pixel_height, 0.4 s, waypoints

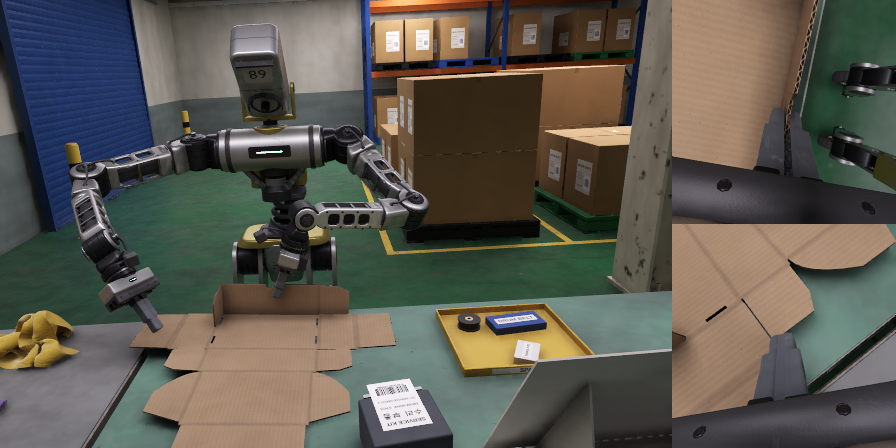R -413 500 923, 55 78 -31, -44 -4 -90, 0. L -171 514 1090, -37 93 -1, -1 1 100, 3. Base. Camera 587, -2 30 95, 100 5 0

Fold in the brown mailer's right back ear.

R160362020500501500501 L277289078501500510499 B500500500
